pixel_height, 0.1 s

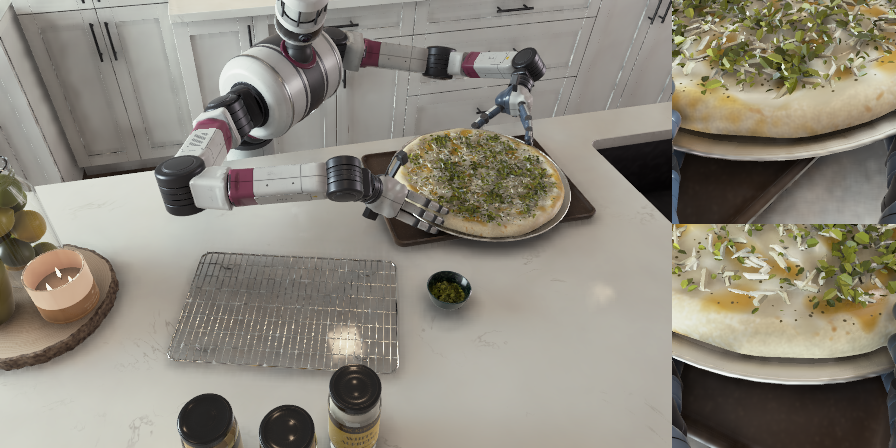R 167 763 885, 66 63 41, 61 -13 -78, 126, tips 0 -76 145, 23 74 147, 0 75 147, -23 74 147. L 422 763 1160, -42 44 -79, -84 15 53, 126, tips 0 76 145, 23 -74 147, 0 -74 146, -23 -74 147. Camera 801, 0 68 73, 100 0 0

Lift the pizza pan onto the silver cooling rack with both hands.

R413195066498501498500t500502501i500500500m500499500r500500500 L501125066498500498500t500500500m500500500r500500500
